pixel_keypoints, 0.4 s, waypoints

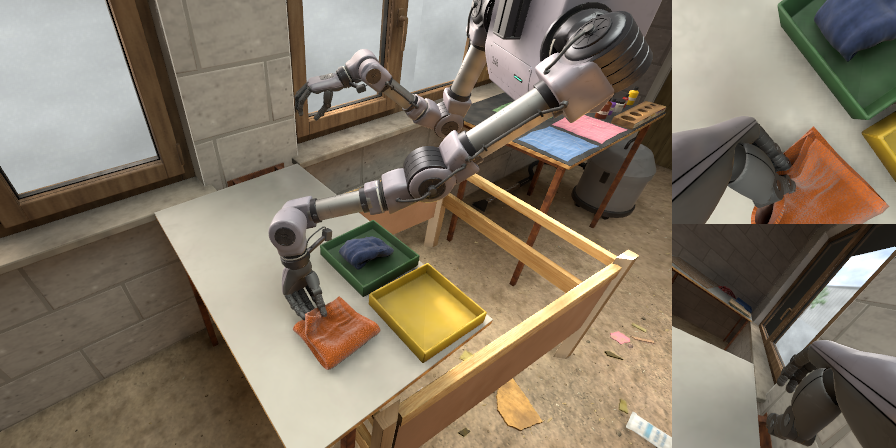R -84 -344 1184, -42 73 54, -89 -20 -41, 36, tips 15 21 124, 23 72 125, 5 72 125, -13 73 121, -33 73 110. L -34 205 894, 49 87 -9, 36 -30 -88, 0, tips 13 -36 124, 21 -49 125, 5 -51 126, -11 -47 121, -28 -49 109. Base. Camera 759, 0 -78 -63

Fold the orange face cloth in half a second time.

R488280500479338499465331502t500500500i500500501m500500500r500500500l500499501 L462559508487624508484625508t507458477i498522488m500513493r500500500l500500500 B500500500
